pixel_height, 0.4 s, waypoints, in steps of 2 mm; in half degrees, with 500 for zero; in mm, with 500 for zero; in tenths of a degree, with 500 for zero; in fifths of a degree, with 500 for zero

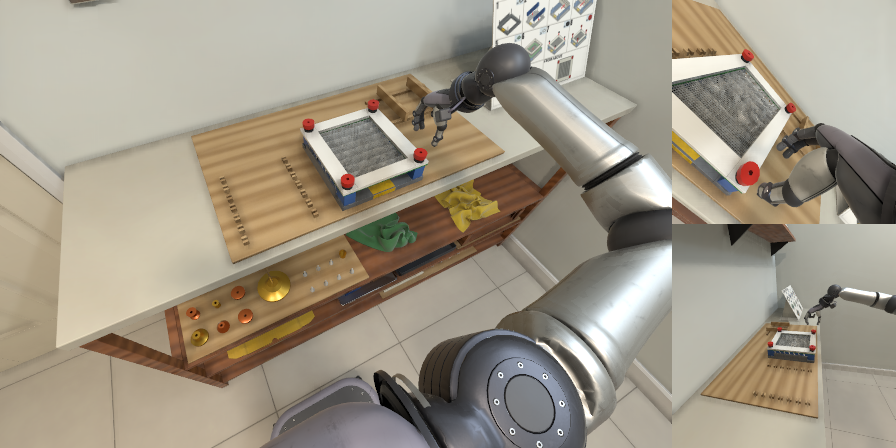R 194 399 508, 0 100 0, -39 0 92, 44, tips 12 11 105, 20 67 105, 5 67 105, -8 34 55. Base. Head -27 56. Camera 1414, 0 83 56, 100 0 0

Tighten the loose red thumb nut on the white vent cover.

R436100535500495500499t500500500i500500500m500500500r500500500 B500500500
